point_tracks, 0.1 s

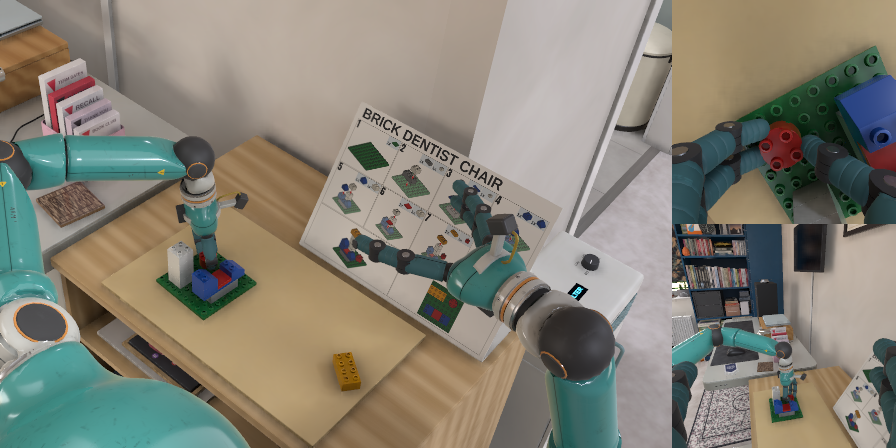R 92 -4 976, -62 -52 59, 79 -38 49, 126, tips 0 -75 146, 12 74 147, -12 74 147. L -233 58 1559, 0 70 71, 28 68 -68, 22, tips 0 20 144, 12 -19 146, -12 -20 146. Base. Camera 1140, 9 -74 -67
0: (491.4, 277.7, 0.905)
1: (366.3, 244.1, 0.940)
2: (461.0, 196.3, 1.012)
3: (0.000, -0.075, 0.146)
4: (0.012, 0.074, 0.147)
5: (-0.012, 0.074, 0.147)
10: (200.1, 207.4, 1.474)
11: (209.8, 262.7, 1.545)
12: (205.7, 246.4, 1.574)
13: (0.000, 0.020, 0.144)
14: (0.012, -0.019, 0.146)
15: (-0.012, -0.020, 0.146)
base: (0.000, 0.000, 0.000)

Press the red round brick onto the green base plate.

0: (491.4, 276.8, 0.905)
1: (366.4, 243.2, 0.941)
2: (461.1, 195.6, 1.012)
10: (200.2, 207.4, 1.475)
11: (210.0, 263.6, 1.544)
12: (205.4, 246.0, 1.575)
13: (0.000, 0.023, 0.144)
14: (0.012, -0.021, 0.146)
15: (-0.012, -0.022, 0.146)
